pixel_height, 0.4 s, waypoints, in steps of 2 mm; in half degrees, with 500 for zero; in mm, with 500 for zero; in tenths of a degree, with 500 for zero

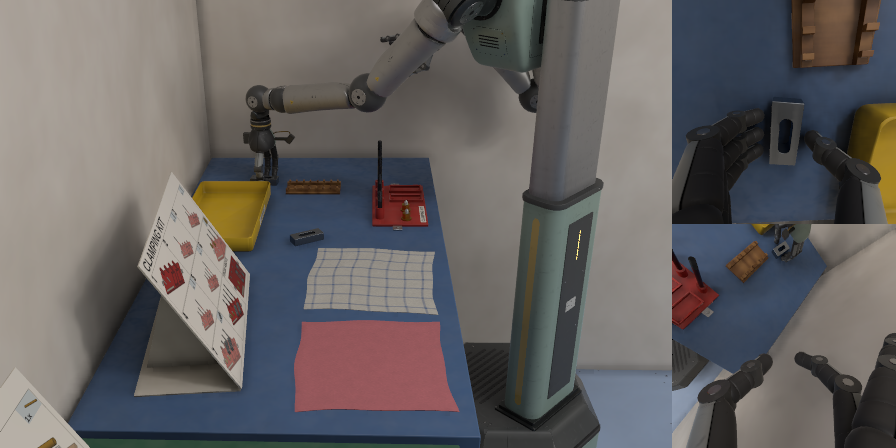R 194 542 2178, -58 80 14, -55 -51 67, 24, tips 0 -22 145, 23 103 129, 0 20 147, -23 100 131. L -227 836 2076, 0 100 -1, -17 -1 -99, 45, tips 0 32 145, 23 -31 147, 0 -31 146, -23 -31 147. Base. Camera 1699, -1 43 90, 100 2 0

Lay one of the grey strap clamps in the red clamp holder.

R405065579500500500501t500500500i500500500m500500500r500503497 L263175431500500500490t500495500i500505500m500505500r500505500 B500500500
